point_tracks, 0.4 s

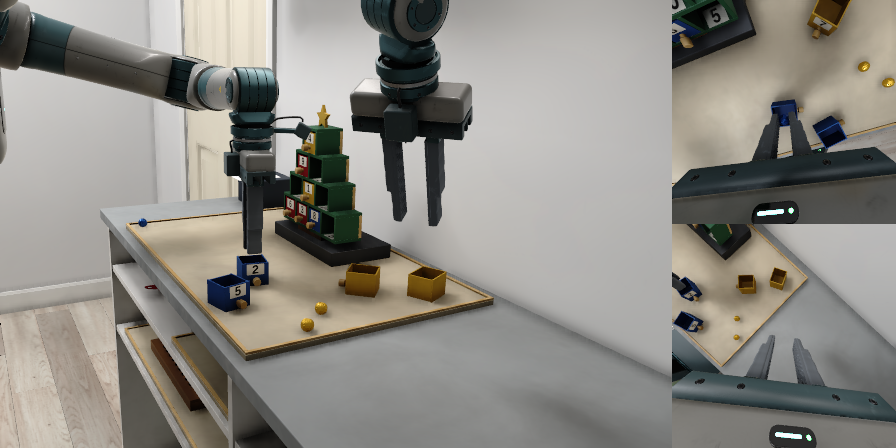R 102 -16 786, 13 81 58, 91 14 -39, 34. L -143 34 1071, -3 96 27, 34 27 -90, 18. Base. Camera 395, 3 -96 -26
0: (410.9, 124.1, 0.717)
1: (395.9, 207.3, 0.797)
2: (437.2, 213.0, 0.775)
10: (251.3, 174.2, 1.038)
11: (254.0, 246.5, 1.054)
12: (249.1, 239.9, 1.088)
base: (0.000, 0.000, 0.000)

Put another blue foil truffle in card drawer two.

0: (410.7, 124.2, 0.717)
1: (395.8, 207.3, 0.797)
2: (437.1, 212.9, 0.776)
10: (250.8, 176.9, 1.036)
11: (253.4, 249.1, 1.052)
12: (249.0, 243.0, 1.084)
